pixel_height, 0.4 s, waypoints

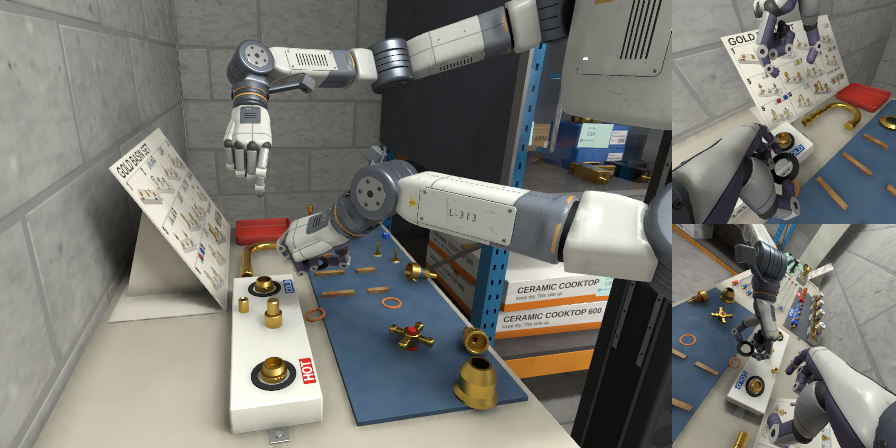R -126 204 726, 0 100 1, 13 1 -99, 40, tips 15 9 117, 15 85 117, 6 43 75, -10 40 66, -22 39 60. L -28 314 648, 4 89 45, 99 2 -12, 25, tips 16 -19 107, 16 -74 108, 6 -44 70, -10 -40 62, -21 -40 57. Base. Camera 416, 1 35 94, 100 -2 0

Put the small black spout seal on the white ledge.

R260186212499500500501t500500500i500500499m500500500r500500499l500500499 L280290090494500499498t501499499i500501500m500500500r500500500l500500500 B499500500
